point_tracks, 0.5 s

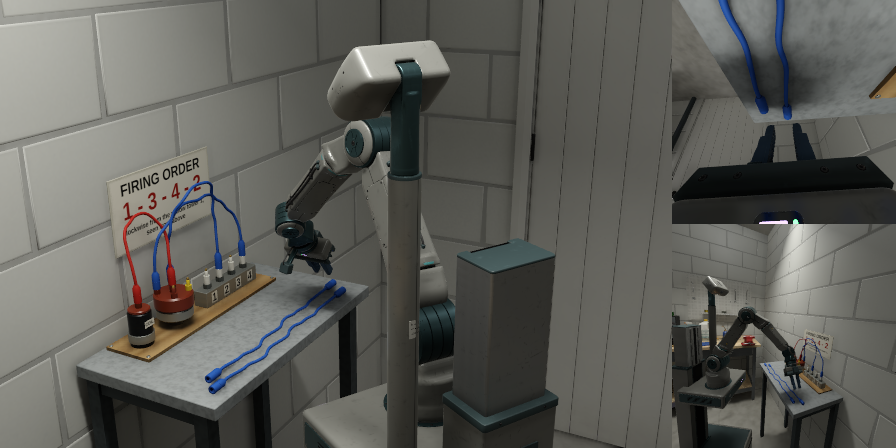R -34 112 2017, 32 54 78, -88 -14 46, 24. Base. Camera 850, -2 -94 -33
0: (305.0, 242.3, 1.924)
1: (329.2, 268.7, 2.007)
2: (313.8, 265.8, 2.027)
base: (0.000, 0.000, 0.000)

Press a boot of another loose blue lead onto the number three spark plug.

0: (310.3, 251.2, 1.966)
1: (334.3, 276.7, 2.049)
2: (317.9, 273.6, 2.070)
